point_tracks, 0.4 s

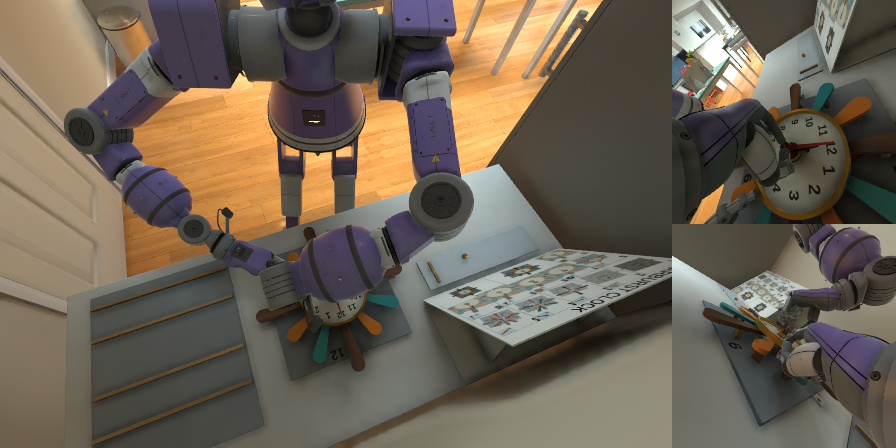R -142 128 799, 45 60 66, 79 7 -61, 0, tips 33 78 95, 29 110 121, 5 40 64, -10 37 58. L -11 146 748, -3 48 88, -73 59 -35, 2, tips 18 -34 106, 19 -58 108, 7 -45 65, -10 -42 58. Base. Camera 785, 3 -48 -88
0: (248.0, 247.6, 0.720)
1: (275.6, 273.3, 0.805)
2: (281.1, 274.7, 0.793)
3: (0.033, 0.078, 0.095)
4: (0.029, 0.110, 0.121)
5: (0.005, 0.040, 0.064)
6: (-0.010, 0.037, 0.058)
10: (331.5, 267.1, 0.643)
11: (327.0, 288.5, 0.744)
12: (333.9, 282.3, 0.752)
13: (0.018, -0.034, 0.106)
14: (0.019, -0.058, 0.108)
15: (0.007, -0.045, 0.065)
16: (-0.010, -0.042, 0.058)
base: (0.000, 0.000, 0.000)

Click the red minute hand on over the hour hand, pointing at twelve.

0: (250.6, 249.2, 0.722)
1: (276.8, 274.5, 0.809)
2: (282.3, 276.0, 0.797)
4: (0.029, 0.113, 0.120)
10: (331.7, 268.1, 0.644)
11: (327.5, 289.0, 0.746)
12: (333.8, 283.3, 0.753)
13: (0.021, -0.059, 0.090)
14: (0.024, -0.034, 0.090)
15: (0.007, -0.045, 0.063)
16: (-0.010, -0.043, 0.056)
